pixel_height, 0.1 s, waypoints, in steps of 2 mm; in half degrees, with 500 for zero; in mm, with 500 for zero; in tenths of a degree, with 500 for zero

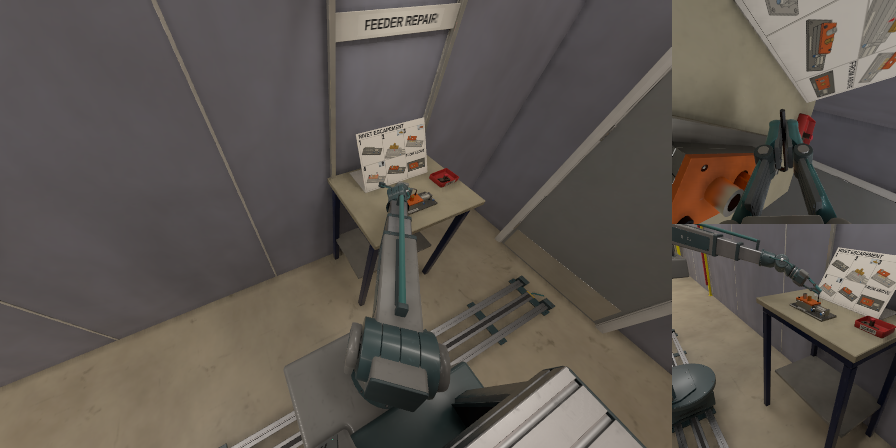R 341 744 858, 38 50 78, 17 -87 47, 4. Base. Camera 1679, 0 77 64, 100 0 0

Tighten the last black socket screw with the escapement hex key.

R404184467502533502496 B500500500
